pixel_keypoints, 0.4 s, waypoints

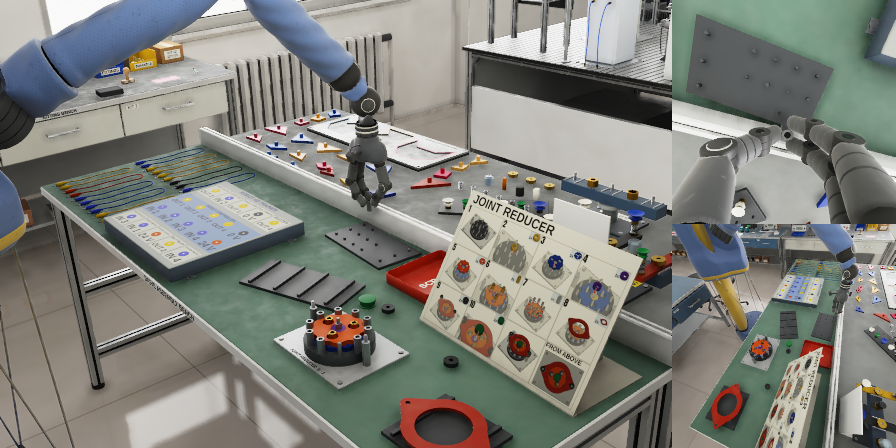R 91 -68 2091, 6 91 41, -75 -23 62, 5, tips 0 -14 176, 15 13 177, -15 13 177. Base. Camera 905, -6 -91 -41

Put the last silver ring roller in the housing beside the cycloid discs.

R528395455532462457527460456t500501500i500499499m500499500 B500500500
